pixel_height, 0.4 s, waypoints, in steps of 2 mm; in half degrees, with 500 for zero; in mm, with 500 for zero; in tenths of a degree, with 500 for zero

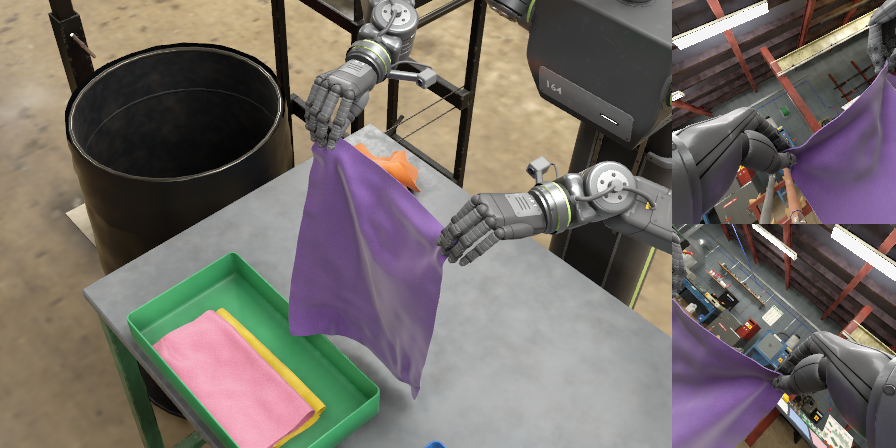R -16 743 862, -38 71 -59, -32 -71 -63, 0, tips 11 34 105, 18 43 106, 3 40 106, -11 38 103, -23 40 92. L 127 772 705, -75 63 -18, 56 76 31, 0, tips 12 -33 105, 17 -42 106, 4 -40 106, -10 -38 102, -23 -40 92. Base. Camera 1975, -1 72 69, 100 1 0

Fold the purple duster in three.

R325143614496490496501t503520492i499488495m501493497r500500500l500501500 L444232613488507487500t502482493i499511496m500505497r500500500l500499500
